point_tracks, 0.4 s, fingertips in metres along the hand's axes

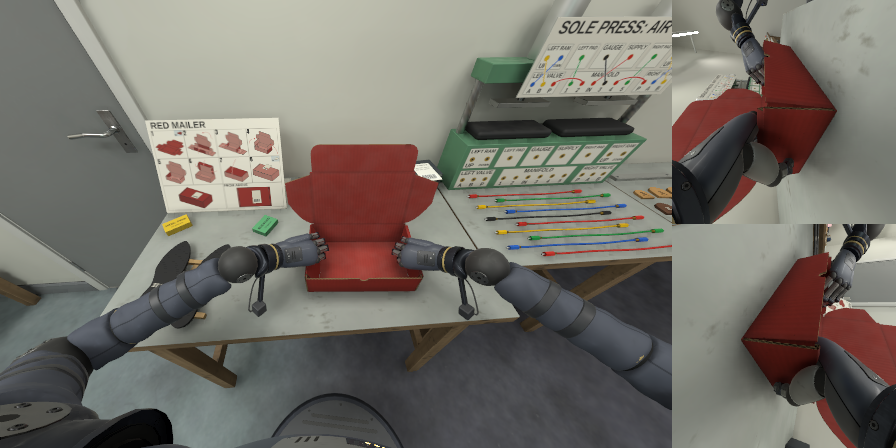R 201 90 640, 5 -1 100, -100 -5 5, 6, tips 13 34 125, 21 54 125, 4 57 124, -13 56 122, -27 56 110. L -68 80 630, 12 -2 99, -99 11 12, 18, tips 14 -34 122, 21 -67 125, 4 -66 124, -12 -65 121, -27 -68 110. Base. Head 6 46. Camera 546, 0 -70 -72
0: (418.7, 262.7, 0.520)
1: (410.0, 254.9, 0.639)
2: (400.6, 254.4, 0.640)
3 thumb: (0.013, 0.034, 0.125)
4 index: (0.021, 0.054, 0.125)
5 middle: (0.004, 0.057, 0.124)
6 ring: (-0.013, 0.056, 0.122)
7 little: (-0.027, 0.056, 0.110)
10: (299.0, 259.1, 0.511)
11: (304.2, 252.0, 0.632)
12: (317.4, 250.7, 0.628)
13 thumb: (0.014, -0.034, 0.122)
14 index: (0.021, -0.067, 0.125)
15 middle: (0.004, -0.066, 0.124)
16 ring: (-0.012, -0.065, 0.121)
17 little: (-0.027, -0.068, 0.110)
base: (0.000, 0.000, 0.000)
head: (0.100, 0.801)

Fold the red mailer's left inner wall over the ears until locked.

0: (418.9, 265.5, 0.527)
1: (408.8, 256.4, 0.647)
2: (401.8, 256.0, 0.648)
3 thumb: (0.014, 0.039, 0.124)
4 index: (0.022, 0.054, 0.125)
5 middle: (0.004, 0.058, 0.125)
6 ring: (-0.013, 0.055, 0.122)
7 little: (-0.027, 0.054, 0.109)
10: (299.0, 259.6, 0.524)
11: (307.2, 252.6, 0.644)
12: (314.1, 251.8, 0.641)
13 thumb: (0.019, -0.051, 0.117)
14 index: (0.020, -0.052, 0.121)
15 middle: (0.004, -0.059, 0.122)
16 ring: (-0.013, -0.060, 0.121)
17 little: (-0.027, -0.064, 0.110)
